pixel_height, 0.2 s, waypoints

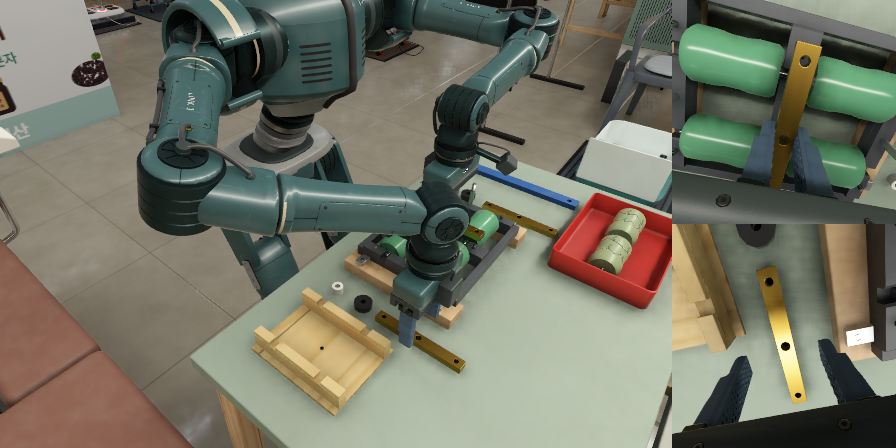R 123 552 451, 0 100 0, 65 0 76, 63. L 191 510 660, 0 100 0, -65 0 -76, 18. Base. Camera 600, 0 62 78, 100 1 0

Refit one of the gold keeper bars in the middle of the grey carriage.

R419323045500500500500 L442215091500501500495 B499500500
